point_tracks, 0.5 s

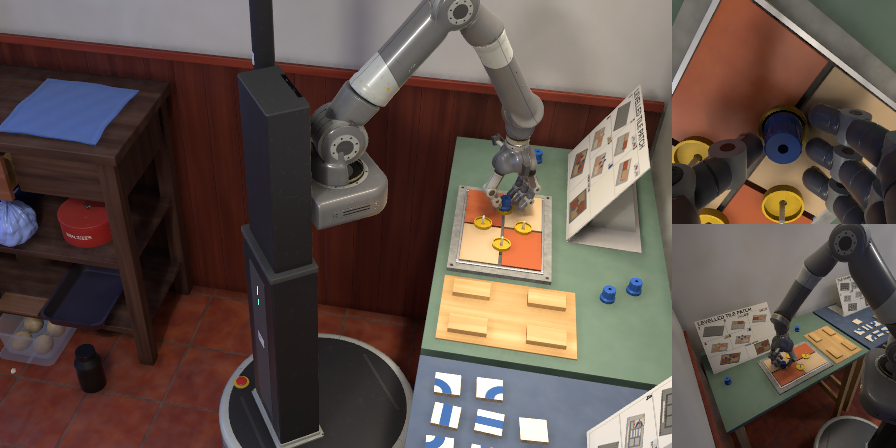R 463 -65 2205, 0 78 62, 94 -21 28, 35, tips 0 -30 176, 30 28 178, 0 29 178, -30 28 178. Base. Camera 1390, 1 -78 -63
0: (512.7, 161.9, 2.130)
1: (497.5, 200.9, 2.197)
2: (515.5, 196.7, 2.213)
3: (0.000, -0.030, 0.176)
4: (0.030, 0.028, 0.178)
5: (0.000, 0.029, 0.178)
6: (-0.030, 0.028, 0.178)
base: (0.000, 0.000, 0.000)

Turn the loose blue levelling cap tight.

0: (514.6, 160.8, 2.134)
1: (508.0, 203.8, 2.187)
2: (508.6, 191.7, 2.230)
3: (0.000, -0.031, 0.176)
5: (0.000, 0.029, 0.179)
6: (-0.030, 0.029, 0.178)
